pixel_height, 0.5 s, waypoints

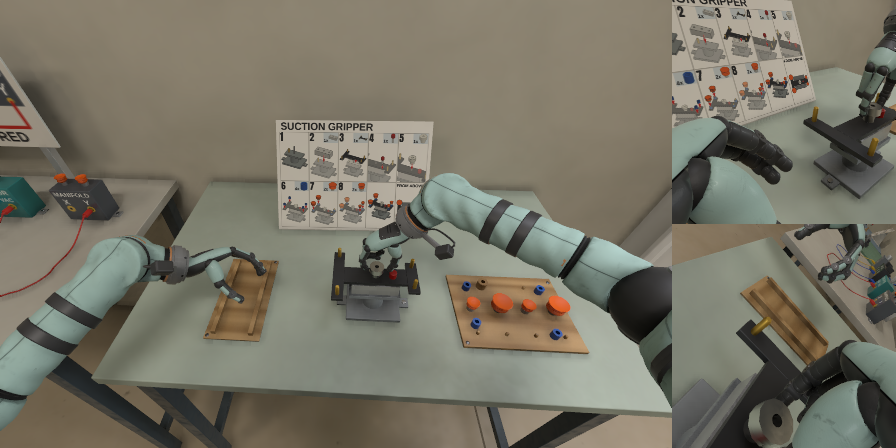R 85 498 407, 1 100 1, -100 1 8, 23, tips 12 15 104, 13 64 106, 5 36 62. L -163 475 350, 70 65 -30, -39 0 -92, 55, tips 12 -6 105, 18 -73 106, 3 -73 106. Base. Camera 626, 0 68 73, 100 0 0

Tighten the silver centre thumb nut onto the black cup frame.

R375265130498420501492t500505500i500494500m500500500 L248282151500500500500t500500500i500500500m500500500 B500500500
